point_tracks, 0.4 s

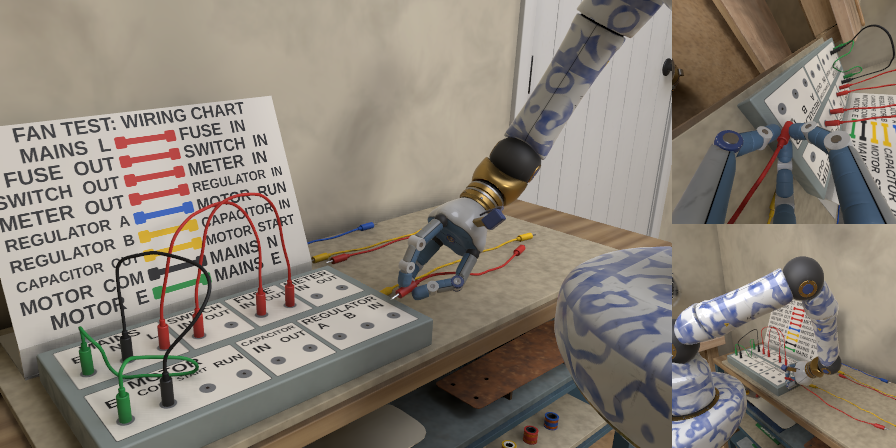R 105 84 906, -65 71 -29, -76 -55 34, 10, tips 0 -13 146, 13 8 146, -10 7 145. Base. Camera 461, 0 -94 -34
0: (462.1, 222.5, 0.941)
1: (419.6, 290.4, 0.901)
2: (402.1, 277.5, 0.912)
3: (0.000, -0.013, 0.146)
4: (0.013, 0.008, 0.146)
5: (-0.010, 0.007, 0.145)
base: (0.000, 0.000, 0.000)

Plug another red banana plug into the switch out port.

0: (462.4, 213.8, 0.938)
1: (416.9, 279.4, 0.900)
2: (405.3, 271.0, 0.907)
3: (0.000, -0.004, 0.141)
4: (0.004, 0.000, 0.141)
5: (0.000, 0.002, 0.139)
base: (0.000, 0.000, -0.001)
